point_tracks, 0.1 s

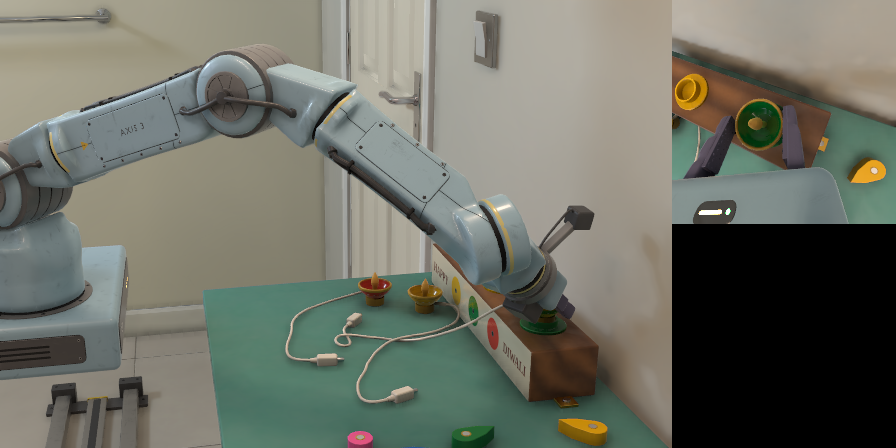R 277 102 1090, 58 44 68, 66 23 -72, 56. Camera 533, -1 -95 -31
0: (517.3, 266.3, 1.008)
1: (535.2, 297.6, 1.117)
2: (587.8, 316.0, 1.062)

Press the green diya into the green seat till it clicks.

0: (517.5, 266.1, 1.008)
1: (533.3, 296.9, 1.119)
2: (589.7, 316.7, 1.061)
